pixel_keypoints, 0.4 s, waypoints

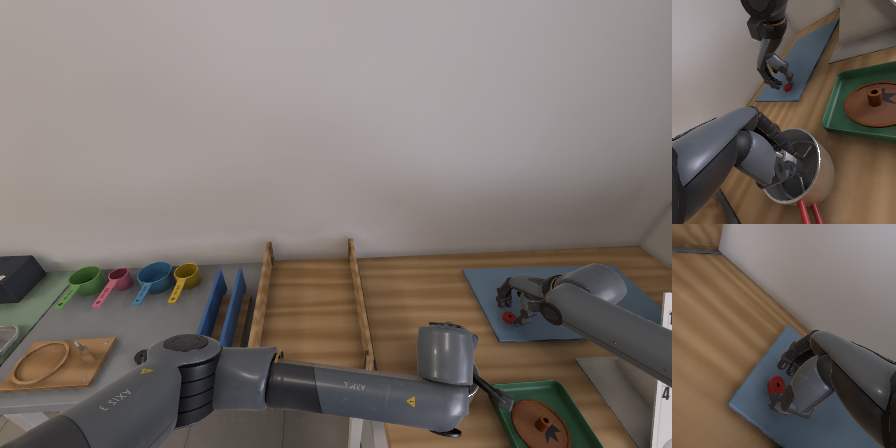R 421 209 741, 0 81 59, -12 -59 80, 38, tips 17 19 124, 26 73 125, 6 74 125, -13 40 67. L 229 283 606, 2 79 61, -58 50 -64, 10, tips 17 -31 123, 24 -58 125, 6 -59 125, -14 -43 57. Base. Camera 650, 0 -81 -59

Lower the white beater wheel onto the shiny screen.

R689585517675647523666624508t500506500i499491500m500492500r500500500 L630657493612723488620699498t500507500i501492500m500492500r500500502 B500500500
